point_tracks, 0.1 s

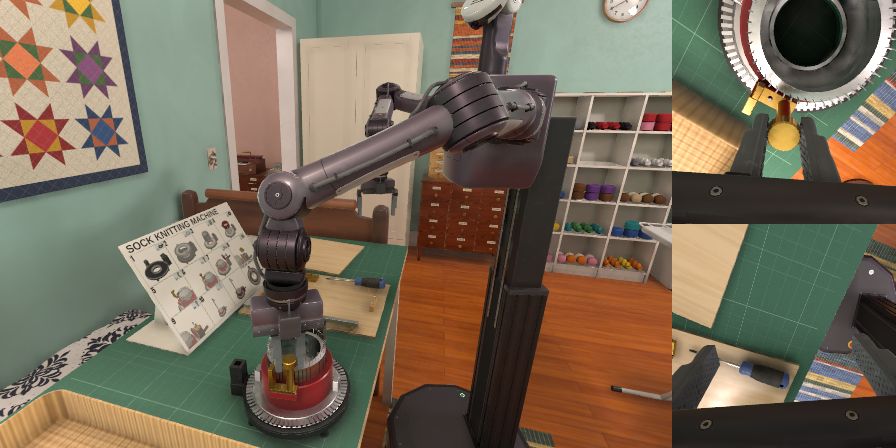R 144 -41 1211, 0 95 31, 99 -4 13, 110. L -80 233 578, -1 95 32, 97 -7 24, 25. Base. Camera 560, 0 -95 -32
0: (376.9, 178.1, 1.174)
1: (357.5, 212.2, 1.202)
2: (393.2, 211.0, 1.219)
10: (285.3, 298.0, 0.540)
11: (301.2, 357.8, 0.583)
12: (274.8, 362.3, 0.572)
base: (0.000, 0.000, 0.000)

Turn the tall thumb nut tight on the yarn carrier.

10: (285.5, 298.6, 0.540)
11: (305.8, 357.6, 0.585)
12: (270.5, 363.8, 0.571)
